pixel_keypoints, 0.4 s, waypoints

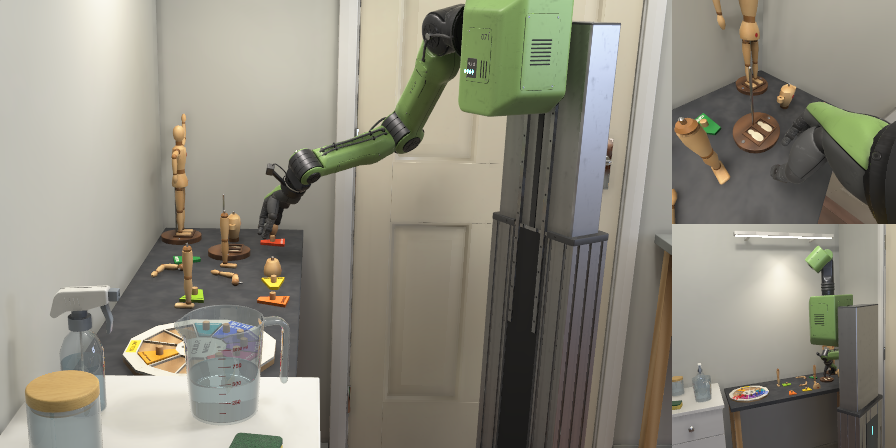R -185 20 2111, -35 93 7, -30 -18 94, 21, tips 15 22 125, 15 72 126, 6 43 74, -10 40 66. Base. Camera 651, 2 -96 -26

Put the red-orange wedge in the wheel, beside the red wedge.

R441442518422505530426502527t500500500i500500500m500500500r500500500 B500500500
